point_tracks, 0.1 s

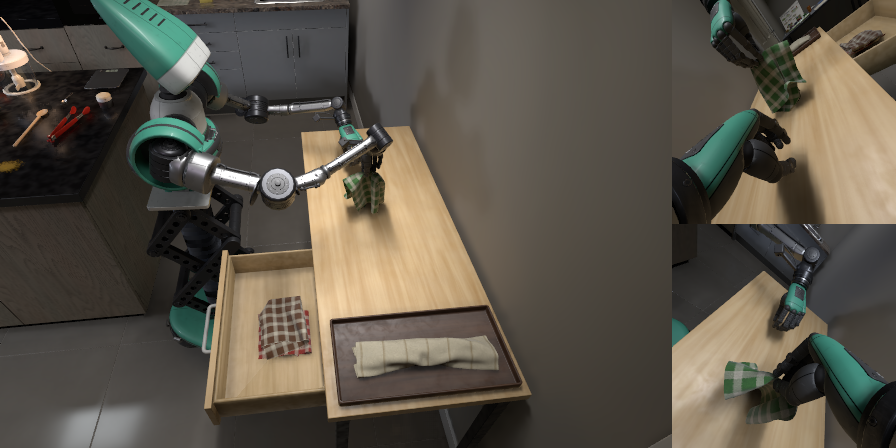R 101 -181 1361, 0 72 70, -8 -70 71, 0, tips 15 32 124, 23 47 124, 2 47 126, -13 47 121, -27 49 109. L 53 -246 1582, 9 85 52, -38 -45 81, 22, tips 15 -28 124, 21 -66 125, 4 -66 126, -12 -66 122, -27 -68 109. Base. Camera 1863, 0 -71 -70
0: (367.1, 138.9, 1.277)
1: (365.4, 171.3, 1.354)
2: (364.6, 167.7, 1.368)
3: (0.015, 0.032, 0.124)
4: (0.023, 0.047, 0.124)
5: (0.002, 0.047, 0.126)
6: (-0.013, 0.047, 0.121)
7: (-0.027, 0.049, 0.109)
10: (346.2, 130.9, 1.520)
11: (346.3, 158.7, 1.599)
12: (350.7, 162.3, 1.565)
13: (0.015, -0.028, 0.124)
14: (0.021, -0.066, 0.125)
15: (0.004, -0.066, 0.126)
16: (-0.012, -0.066, 0.122)
17: (-0.027, -0.068, 0.109)
base: (0.000, 0.000, 0.000)

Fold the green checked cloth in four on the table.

0: (366.2, 135.3, 1.263)
1: (364.5, 168.2, 1.340)
2: (363.7, 164.6, 1.354)
3: (0.017, 0.058, 0.114)
4: (0.019, 0.033, 0.119)
5: (0.004, 0.039, 0.121)
10: (346.2, 130.9, 1.520)
11: (346.3, 158.7, 1.600)
12: (350.7, 162.3, 1.566)
16: (-0.012, -0.065, 0.122)
